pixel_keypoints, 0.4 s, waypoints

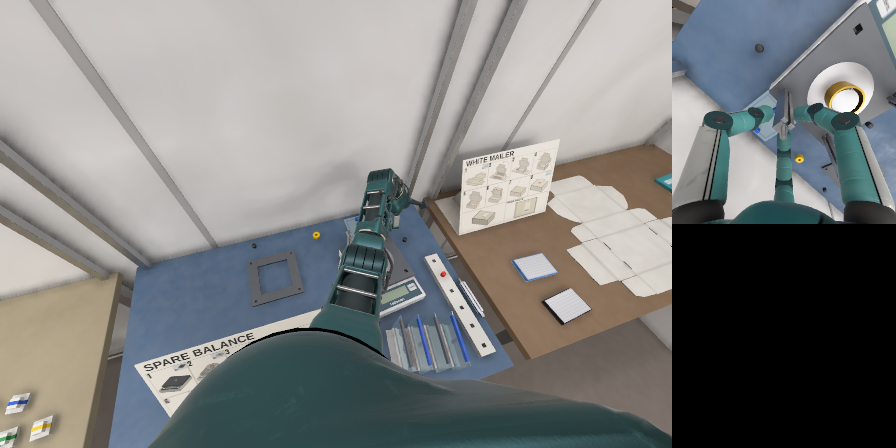R 179 -11 890, 2 58 81, -77 53 -36, 29, tips 0 -23 151, 19 11 151, -20 11 151. Base. Camera 875, 0 -59 -81

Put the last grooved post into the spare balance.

R560443452560474460547488455t500498501i504502502m497502501 B500500500
